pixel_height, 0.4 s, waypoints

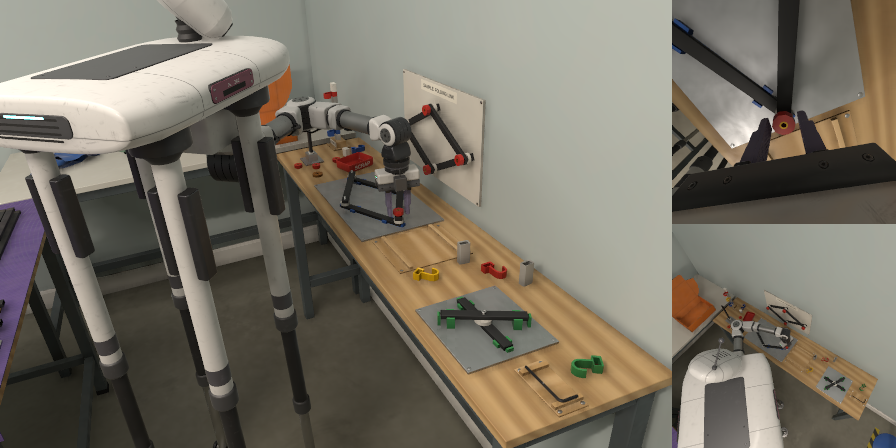R 113 671 1326, 0 100 -1, 99 0 14, 37. Base. Camera 723, -4 47 88, 100 9 0

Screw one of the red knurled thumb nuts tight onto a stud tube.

R398209051500500500463 B500500500
